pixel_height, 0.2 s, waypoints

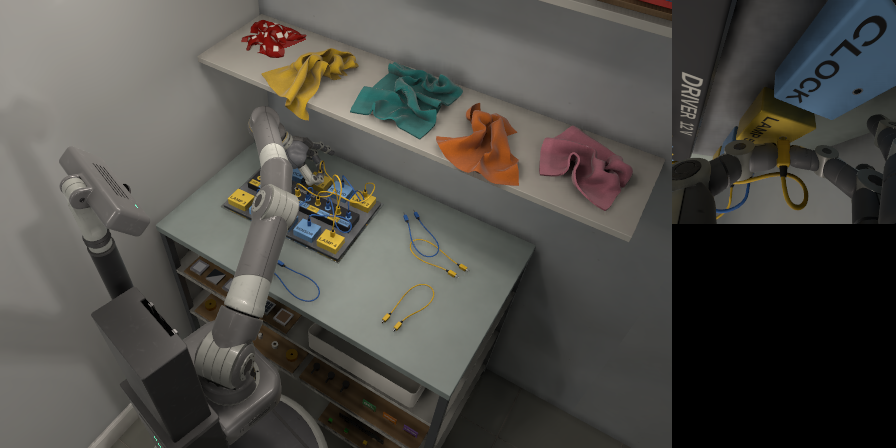R -40 1329 1420, 63 78 1, 2 -3 100, 6, tips 0 -16 157, 30 95 176, 0 13 159, -30 95 176. Base. Camera 1381, 0 74 67, 100 0 0

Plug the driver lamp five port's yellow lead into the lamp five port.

R321174052500500500498t500499500i500500500r500501500 B500500500
